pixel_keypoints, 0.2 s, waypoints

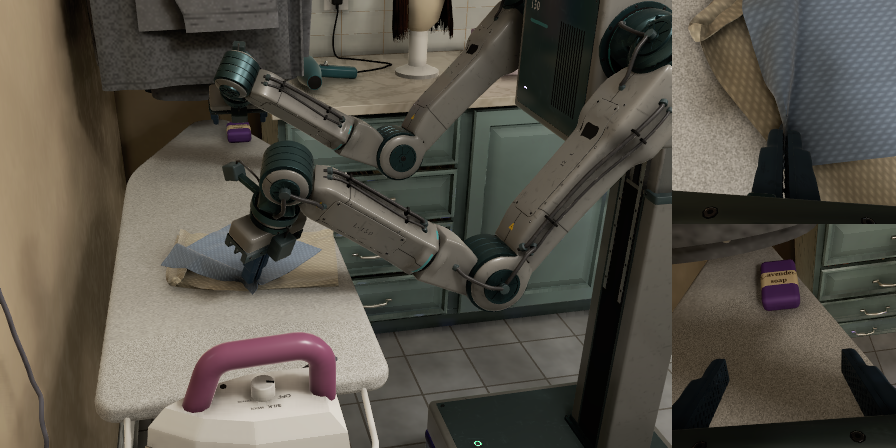R -205 -227 1595, -10 25 96, 99 -6 12, 88. L -130 75 1153, -30 69 66, 69 -32 65, 2. Camera 1482, 0 -90 -44

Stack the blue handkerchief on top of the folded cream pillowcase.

R402305500378341500428338500 L432508487418585487409591489
